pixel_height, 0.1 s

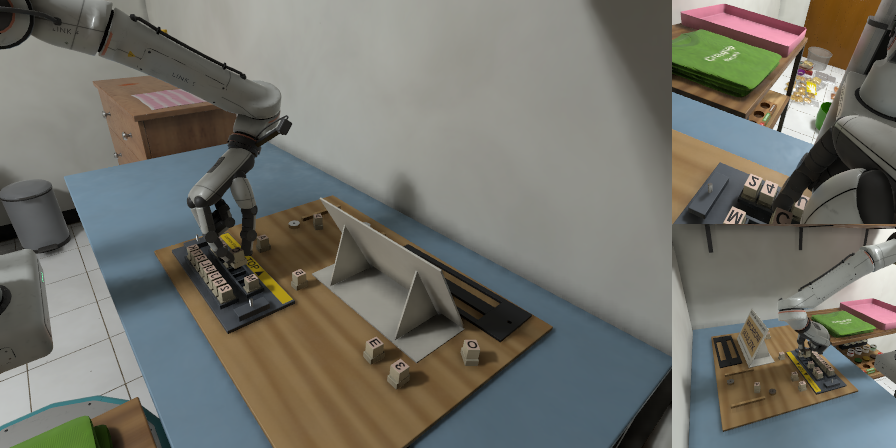R -189 426 645, 23 93 -28, -80 2 -60, 5, tips 19 49 176, 23 86 178, 9 64 89, -14 60 80, -31 59 72. Base. Camera 511, 0 49 87, 100 0 0

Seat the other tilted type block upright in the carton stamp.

R236250083500501501495t500512496i501489497m500500500r500500500l501500500 B500500500
